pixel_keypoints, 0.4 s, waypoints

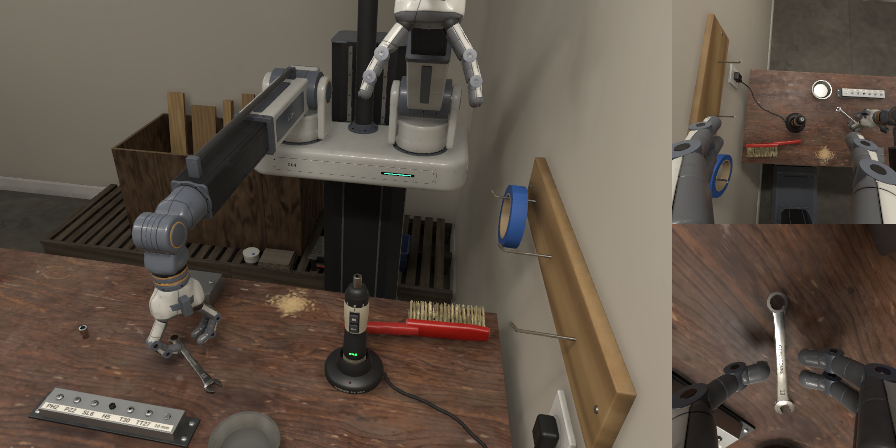R -273 227 931, 4 87 49, 75 -35 56, 26, tips 0 -22 129, 12 21 131, -12 21 131. L 115 -181 686, -9 99 11, -98 -11 16, 126, tips 0 75 145, 12 -74 147, -12 -74 147. Camera 1613, 1 -85 -53

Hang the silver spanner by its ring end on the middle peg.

R342627516341712512366692515t500500500i500500499m500500499 L593165500
